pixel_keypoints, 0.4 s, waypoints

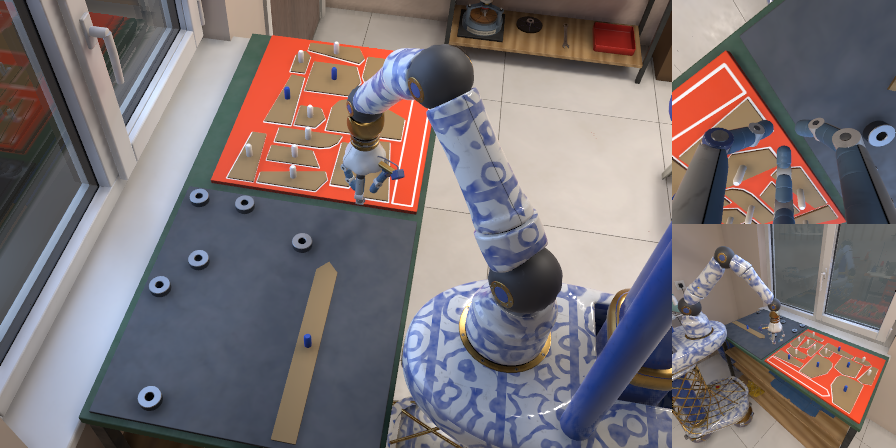R 60 -74 1536, 1 63 78, -95 24 -18, 30, tips 0 -23 146, 20 12 146, -20 11 146. Base. Camera 1233, 0 -62 -78

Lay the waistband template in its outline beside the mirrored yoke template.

R505468437518518443494530439t500500500i500500500m500500500 B500500500
